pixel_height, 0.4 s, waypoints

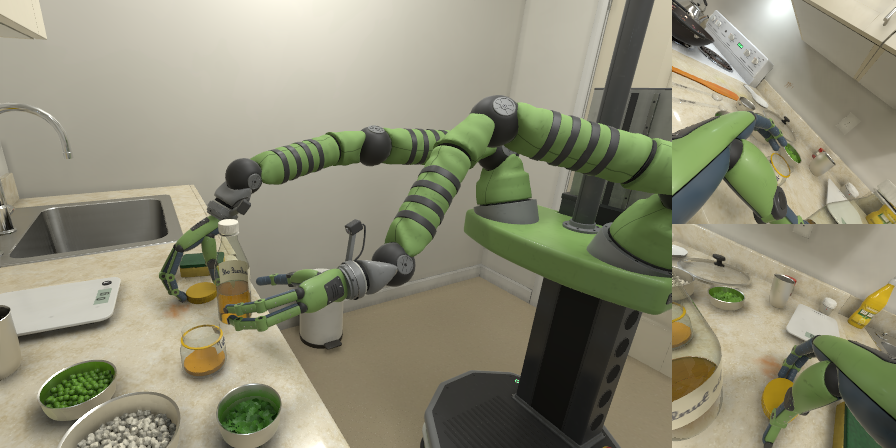R -264 392 675, 7 98 -16, -91 0 -42, 70, tips 14 -3 145, 24 82 144, 6 82 143. L -131 313 524, -96 22 15, 17 7 98, 102, tips 15 17 143, 23 -99 144, 6 -100 144. Camera 408, 1 34 94, 100 -2 0

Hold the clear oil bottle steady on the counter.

R213234151525474537510t501496499i500506500m500506500 L253269117510547513501t500500500i500499500m500500500
